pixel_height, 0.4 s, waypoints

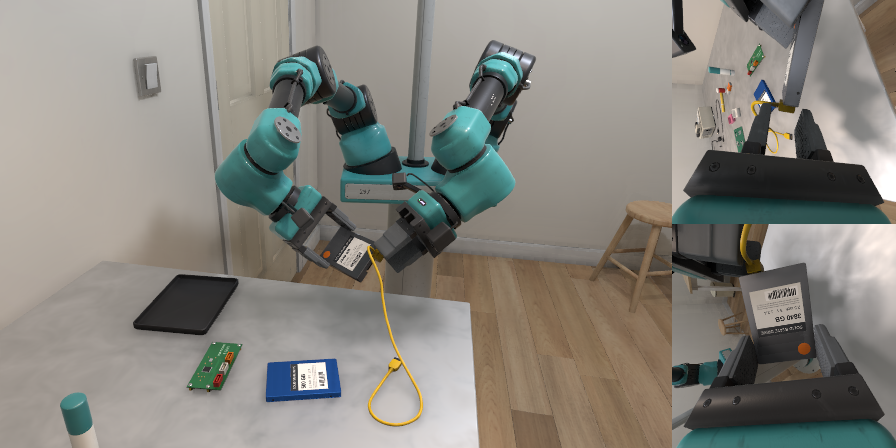R -4 352 753, 74 67 4, -57 66 -49, 69. L 89 343 690, -77 60 -23, 48 77 42, 32. Camera 462, 0 39 92, 100 0 0

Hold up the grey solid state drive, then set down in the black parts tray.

R328242109500502502490 L417229156504498499500
